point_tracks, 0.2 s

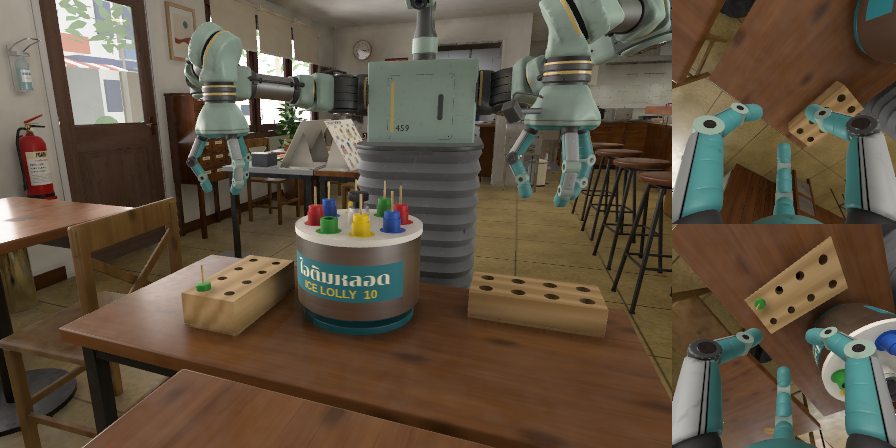R -205 -75 834, 2 97 26, 100 -5 8, 56, tips 0 -36 147, 32 18 146, -31 18 147. L 317 -47 644, 1 97 26, -78 -15 61, 56, tips 0 36 147, 31 -18 147, -31 -18 147. Base. Camera 1129, -1 -97 -25
0: (220.9, 118.2, 0.803)
1: (206.1, 184.1, 0.831)
2: (247.0, 182.5, 0.838)
3: (0.000, -0.036, 0.147)
4: (0.032, 0.018, 0.146)
5: (-0.031, 0.018, 0.147)
10: (561.9, 105.7, 0.613)
11: (524.7, 187.9, 0.667)
12: (581.0, 193.5, 0.621)
13: (0.000, 0.036, 0.147)
14: (0.031, -0.018, 0.147)
15: (-0.031, -0.018, 0.147)
base: (0.000, 0.000, 0.000)

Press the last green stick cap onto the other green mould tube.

0: (195.6, 156.4, 0.800)
1: (180.7, 221.1, 0.827)
2: (222.2, 219.7, 0.834)
5: (-0.031, 0.018, 0.146)
10: (561.8, 105.7, 0.613)
11: (524.6, 187.9, 0.667)
12: (580.9, 193.5, 0.621)
